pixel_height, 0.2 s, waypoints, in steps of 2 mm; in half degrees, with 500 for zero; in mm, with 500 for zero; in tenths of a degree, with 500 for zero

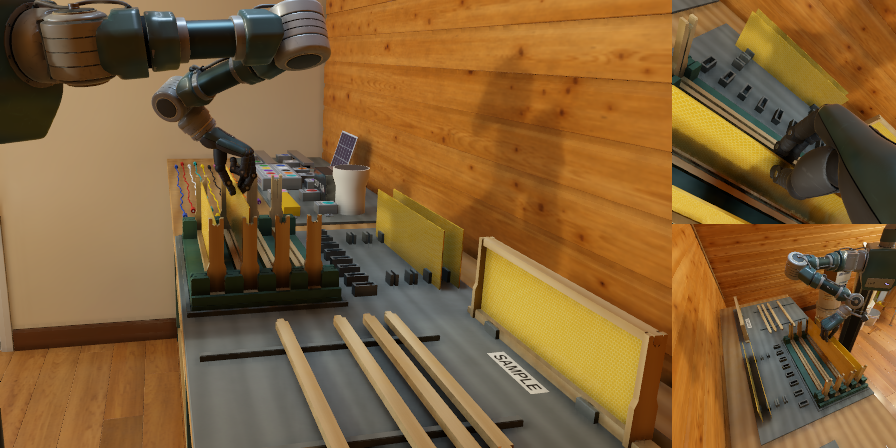R -199 277 1319, 9 100 2, 96 -9 27, 0, tips 15 38 124, 24 52 125, 7 52 125, -10 43 56, -22 42 51. Base. Camera 1323, 1 25 97, 100 -3 0

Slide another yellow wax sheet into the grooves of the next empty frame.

R236189522500500501500t501508497i499496498m499494497r501499501l501499501 B501501500
